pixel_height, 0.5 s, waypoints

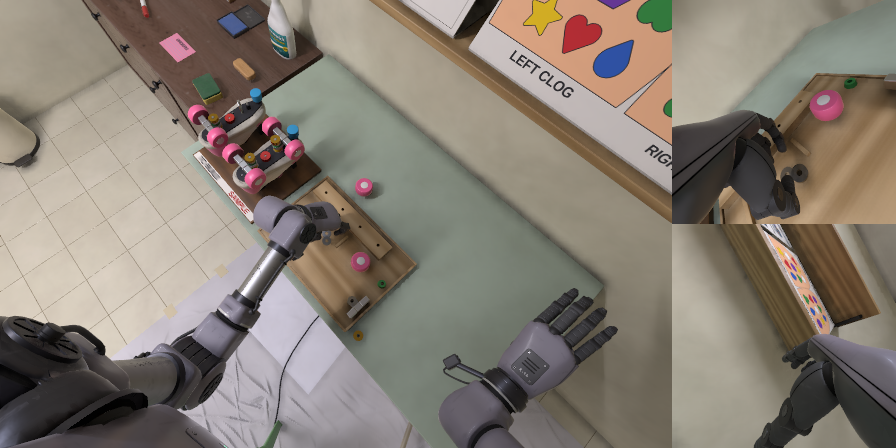R 369 570 44, 82 44 37, 18 -80 57, 96, tips 15 -12 123, 26 105 124, 5 106 125, -16 106 122, -40 102 103. L -23 830 290, 0 100 0, -92 0 -39, 18, tips 16 -23 109, 23 -70 110, 5 -43 74, -11 -40 66, -27 -38 60. Base. Head 33 69. Camera 869, 0 93 36, 100 0 0

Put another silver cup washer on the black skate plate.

Rt500500500i500500500m500500500r500500500 L326239003500503500499t499500500i500500500m500500499r500499500l500500500 B500500500 E499500
